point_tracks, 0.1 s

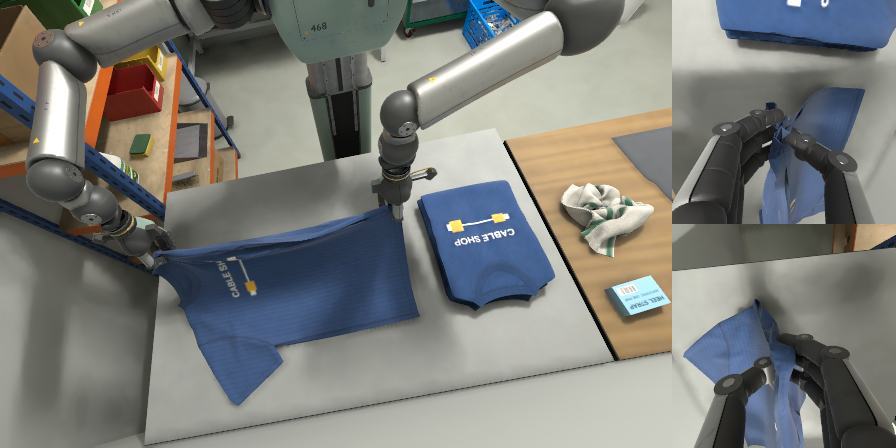R -452 84 807, 12 52 84, -16 -83 53, 2, tips 0 -8 144, 23 4 145, 0 12 147, -23 6 145. L 146 -33 792, 11 52 85, 15 83 -53, 6, tips 0 9 142, 23 -9 145, 0 -14 146, -23 -11 145. Base. Camera 1709, -10 -42 -90
0: (131.7, 232.5, 0.706)
1: (162.0, 258.9, 0.801)
2: (163.2, 251.4, 0.813)
3: (0.000, -0.008, 0.144)
4: (0.023, 0.004, 0.145)
5: (0.000, 0.012, 0.147)
6: (-0.023, 0.006, 0.145)
10: (394.2, 180.6, 0.690)
11: (393.1, 214.3, 0.785)
12: (390.6, 206.2, 0.799)
13: (0.000, 0.009, 0.142)
14: (0.023, -0.009, 0.145)
15: (0.000, -0.014, 0.146)
16: (-0.023, -0.011, 0.145)
base: (0.000, 0.000, 0.000)

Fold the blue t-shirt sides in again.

0: (125.0, 234.1, 0.682)
1: (157.1, 261.2, 0.778)
2: (158.3, 254.3, 0.789)
3: (0.000, -0.001, 0.140)
5: (0.000, 0.004, 0.145)
6: (-0.023, 0.004, 0.144)
10: (396.0, 180.2, 0.667)
11: (394.7, 214.4, 0.763)
12: (392.7, 208.0, 0.774)
13: (0.000, 0.004, 0.140)
14: (0.023, -0.008, 0.144)
15: (0.000, -0.008, 0.144)
16: (-0.023, -0.009, 0.144)
